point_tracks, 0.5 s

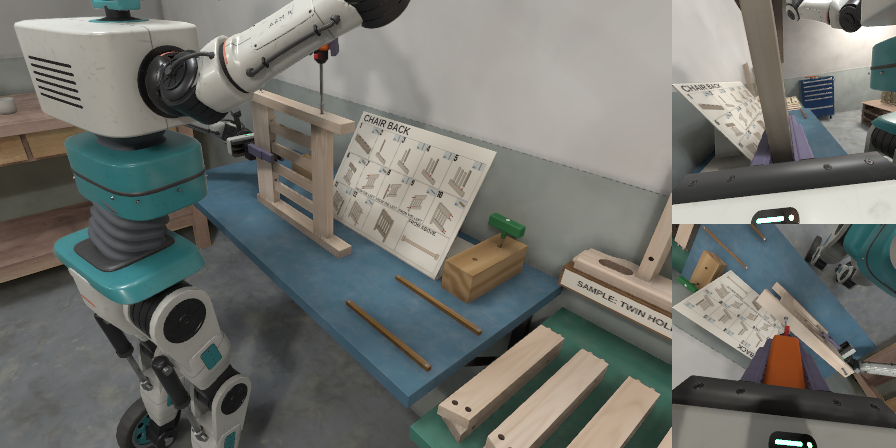R -28 -359 864, 7 75 66, -95 -15 27, 42. L -163 -181 1148, 62 38 -69, -79 29 -54, 20. Base. Camera 563, 1 -87 -49
0: (315.1, -19.2, 0.784)
1: (335.6, 47.6, 0.855)
2: (307.0, 46.5, 0.872)
10: (253.2, 144.6, 1.230)
11: (268.2, 157.5, 1.137)
12: (280.9, 154.4, 1.158)
base: (0.000, 0.000, 0.000)

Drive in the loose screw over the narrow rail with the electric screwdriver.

0: (316.0, -13.4, 0.790)
1: (333.7, 52.5, 0.862)
2: (309.9, 51.3, 0.877)
10: (253.2, 144.5, 1.230)
11: (271.5, 156.6, 1.142)
12: (277.9, 155.1, 1.153)
